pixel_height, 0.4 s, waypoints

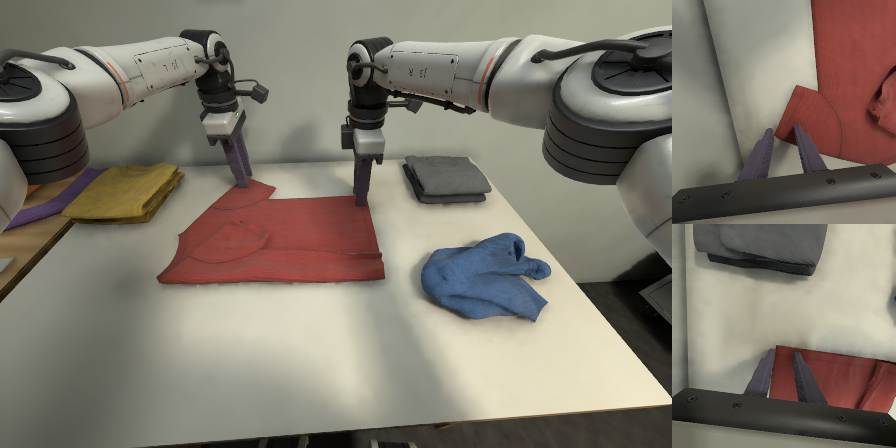R 54 358 442, 0 100 0, 6 0 -100, 32. L -226 357 510, 0 100 0, 6 0 -100, 37. Base. Head 3 46. Camera 376, 0 72 70, 100 0 0

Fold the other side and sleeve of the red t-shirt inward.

R359196012500500500500 L244178012500500500500 B500500500
